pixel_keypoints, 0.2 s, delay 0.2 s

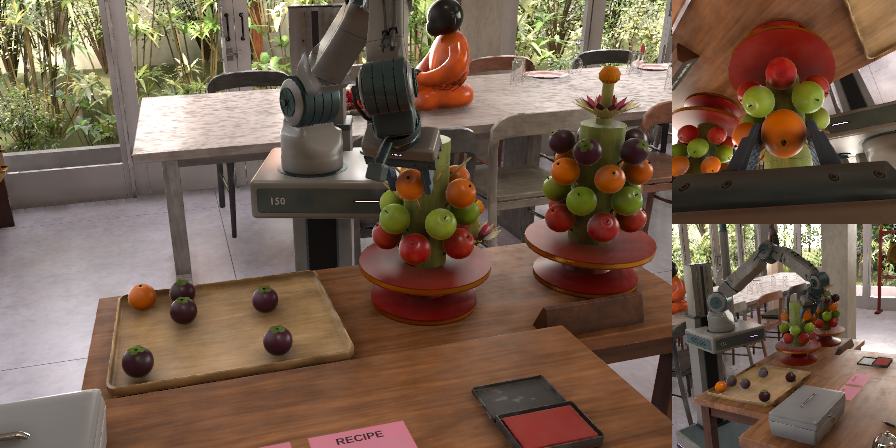R 122 -65 1046, 24 54 81, -93 -12 35, 48. Base. Camera 590, -2 -93 -37

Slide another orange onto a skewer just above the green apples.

R562372505592445506555439504 B500500500
